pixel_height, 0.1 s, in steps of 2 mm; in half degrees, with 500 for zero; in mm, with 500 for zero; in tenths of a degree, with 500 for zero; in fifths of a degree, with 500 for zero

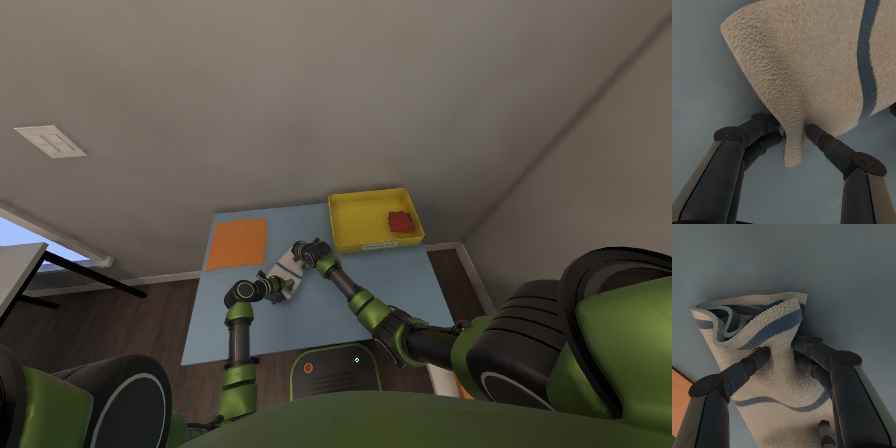R -145 894 407, -14 98 11, 76 18 -63, 22, tips 0 -24 144, 12 13 147, -12 18 147. L -209 896 267, 12 99 10, 77 -16 62, 23, tips 0 32 145, 12 -7 147, -12 -8 147. Base. Head -8 56. Camera 1698, 0 83 56, 100 0 0

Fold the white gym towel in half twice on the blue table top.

R302261400499500499496t500498502i500494499m500494499 L282293400500500500495t500500500i500506499m500505500 B500500500
